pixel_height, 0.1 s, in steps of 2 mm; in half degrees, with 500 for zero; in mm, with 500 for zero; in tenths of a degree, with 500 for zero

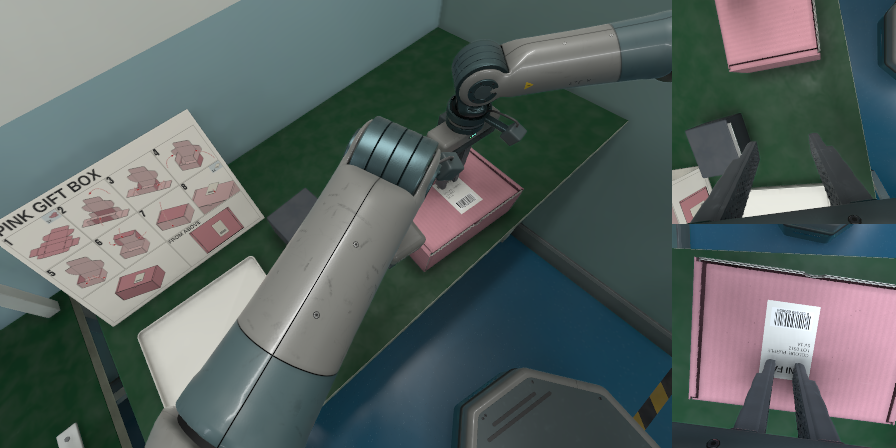R 175 589 421, 0 100 1, -84 1 -55, 22. L -6 480 227, -11 98 18, 54 21 -82, 60. Base. Camera 1441, -10 87 48, 99 12 0

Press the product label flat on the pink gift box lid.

R453182429500500500501 L363242480500500500500 B500500500
